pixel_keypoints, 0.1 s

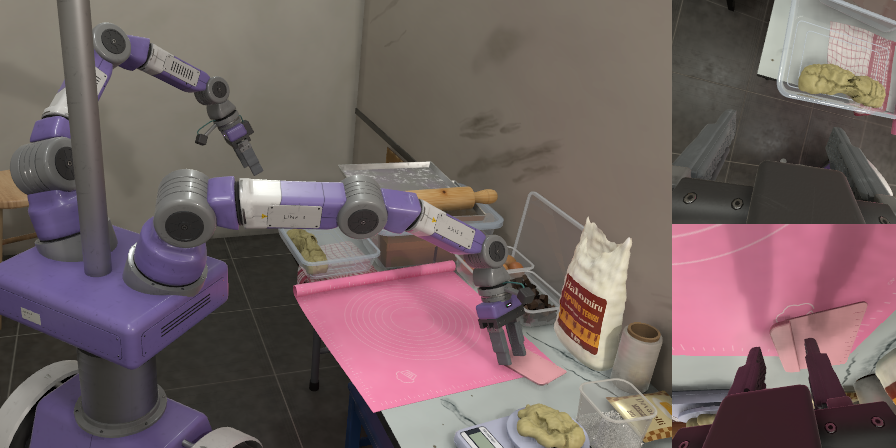R 366 272 1491, 26 96 8, 74 -25 63, 42. L -226 -156 1909, 41 82 41, 36 27 -89, 94. Camera 892, 6 -90 -43

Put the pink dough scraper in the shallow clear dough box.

R659612501664702501681686501 L394353500
